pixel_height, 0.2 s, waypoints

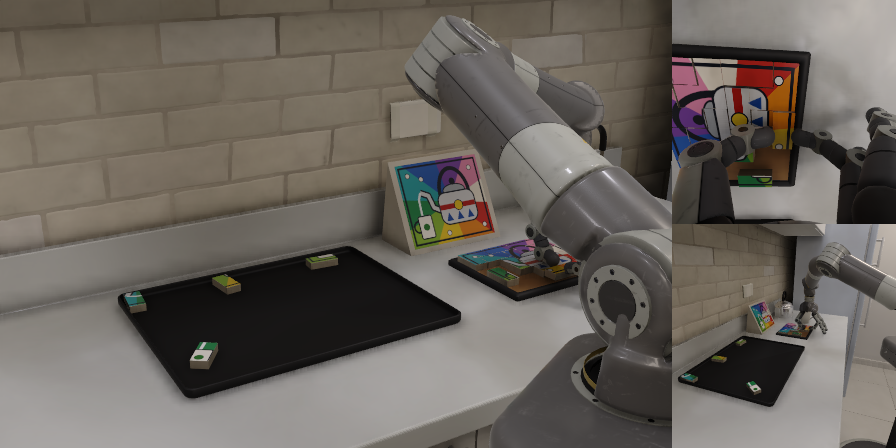R 391 536 1288, 2 100 -2, 49 -3 -87, 19, tips 0 -23 158, 30 111 168, 0 19 160, -30 109 169. Base. Camera 562, 0 33 94, 100 1 0

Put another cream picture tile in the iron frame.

R561267026500500500485t500502500i500500500m500498499r500501499 B500500500
